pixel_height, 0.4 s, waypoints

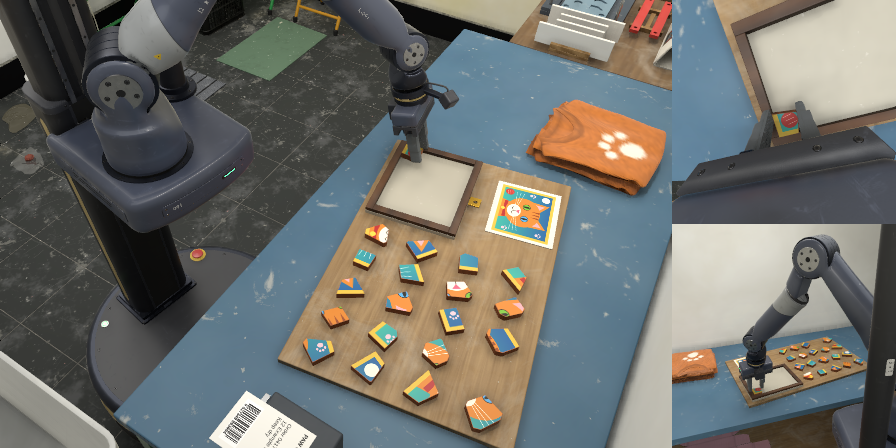R 168 756 866, 22 97 -9, -40 0 -92, 35. Base. Camera 798, 0 75 66, 100 0 0

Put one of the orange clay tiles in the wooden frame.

R418149042500500500515 B500500500
